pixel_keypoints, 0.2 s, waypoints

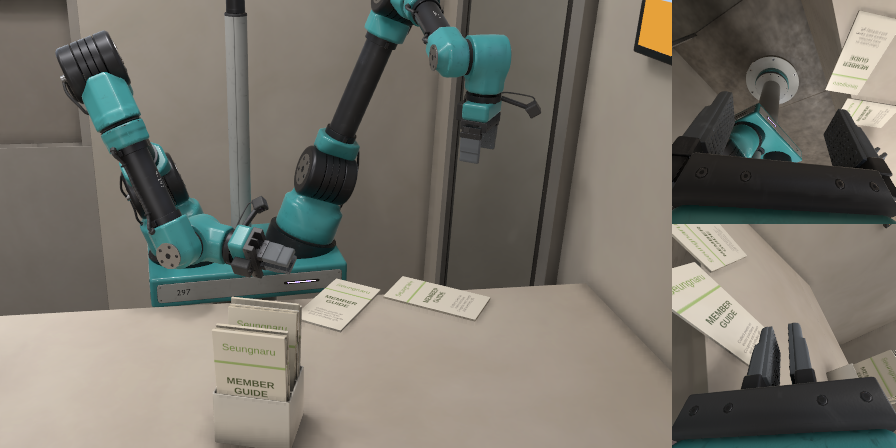R -93 68 1457, 93 22 -29, -11 -59 -80, 13. L 289 -153 1582, -2 91 41, -46 35 -81, 94. Camera 733, 2 -92 -39

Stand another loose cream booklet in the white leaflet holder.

R408526540463555538462538541
